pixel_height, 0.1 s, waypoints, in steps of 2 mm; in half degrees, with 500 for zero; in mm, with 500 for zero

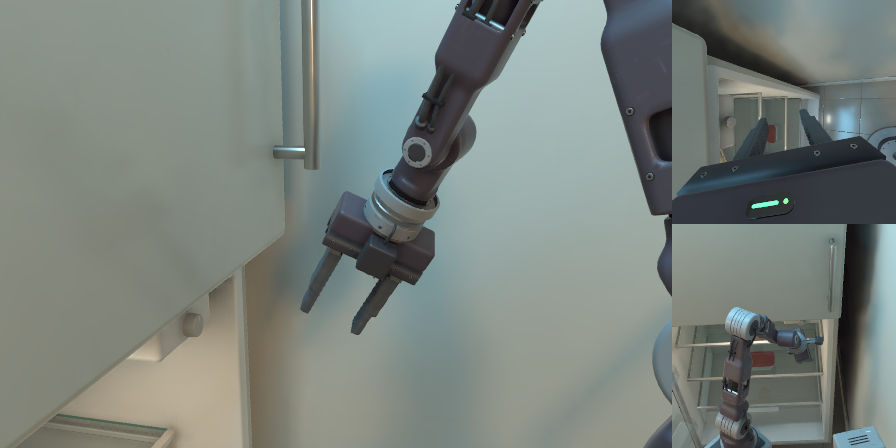R -3 274 693, -41 84 36, 90 43 2, 54. Camera 1304, 0 24 97, 100 0 0

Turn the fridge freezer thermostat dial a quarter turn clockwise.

R308319506516483516500
